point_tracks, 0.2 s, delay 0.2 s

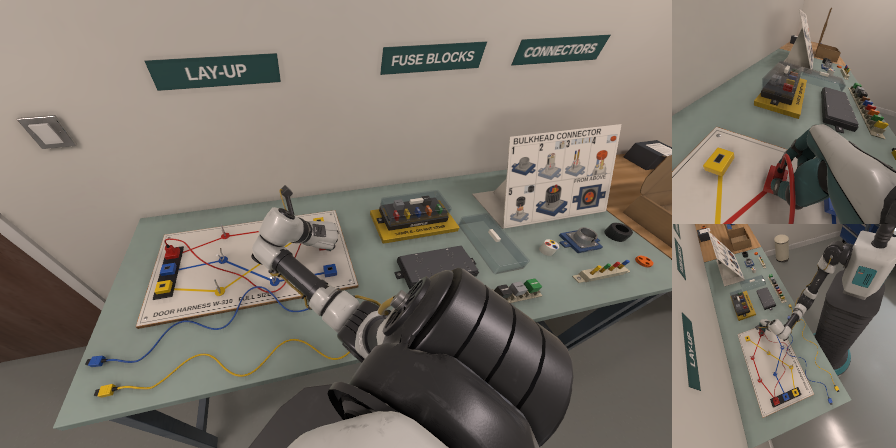R -37 44 831, -3 34 94, 99 -12 8, 6, tips 15 31 124, 16 61 125, 7 45 62, -10 43 56, -22 42 51. Base. Head -52 45. Camera 680, 0 -70 -72
0: (322.6, 224.4, 0.718)
1: (318.7, 238.1, 0.830)
2: (327.2, 237.0, 0.832)
3: (0.015, 0.031, 0.124)
4: (0.016, 0.061, 0.125)
5: (0.007, 0.045, 0.062)
6: (-0.010, 0.043, 0.056)
7: (-0.022, 0.042, 0.051)
base: (0.000, 0.000, 0.000)
head: (-0.908, 0.793)

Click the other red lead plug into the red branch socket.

0: (321.5, 218.8, 0.726)
1: (319.6, 238.3, 0.831)
2: (326.1, 237.5, 0.832)
3: (0.017, 0.047, 0.120)
4: (0.018, 0.046, 0.120)
6: (-0.010, 0.042, 0.056)
head: (-0.905, 0.793)
